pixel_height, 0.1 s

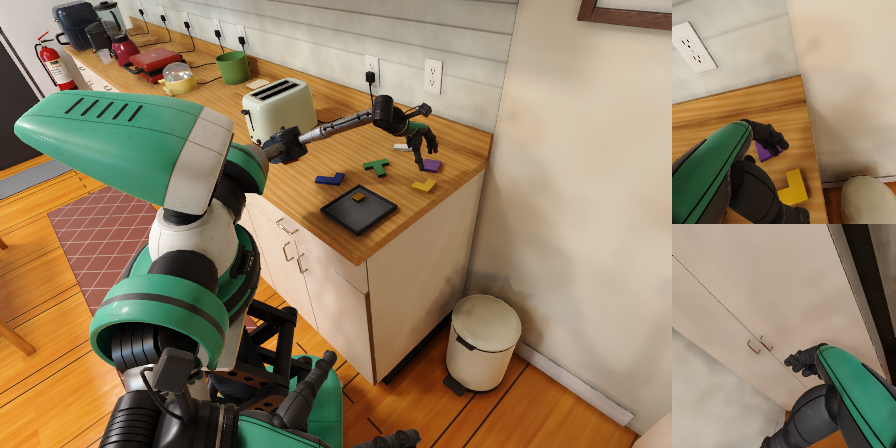R -15 407 176, 66 36 66, 67 12 -73, 96, tips 15 -12 123, 21 106 124, 4 106 125, -13 107 122, -28 104 102. L 196 603 940, 30 94 -18, -52 1 -85, 72, tips 15 -3 125, 24 -90 126, 6 -90 125, -10 -40 67, -21 -39 60. Base. Camera 737, -8 66 75, 99 11 0

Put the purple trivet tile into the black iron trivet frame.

R364398329t500500500 L426154107509495515501t500500500i500500500m501500500r500500499l500500500 B500500500
